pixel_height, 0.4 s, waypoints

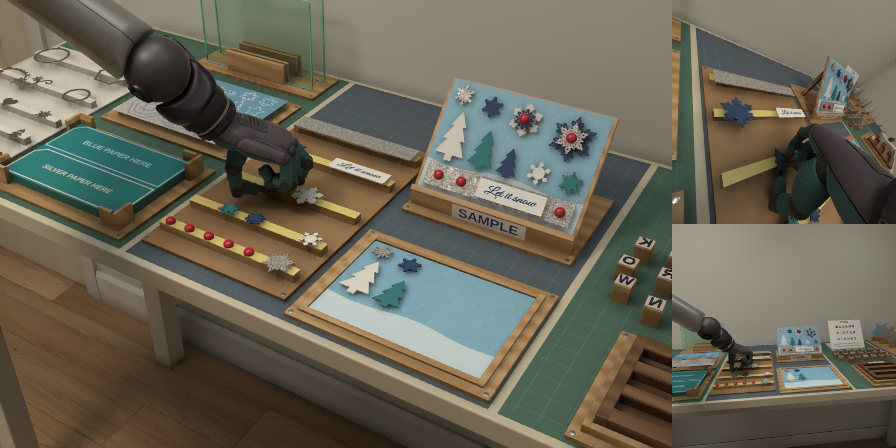R -95 636 964, 5 100 1, 98 -5 19, 18, tips 17 24 106, 17 70 108, 7 43 74, -10 40 66, -21 39 60. Base. Camera 644, -1 58 81, 100 2 0

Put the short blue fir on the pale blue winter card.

R271194008500500500492t500505500i500493500m500500500r500500500l500500500 B500500500
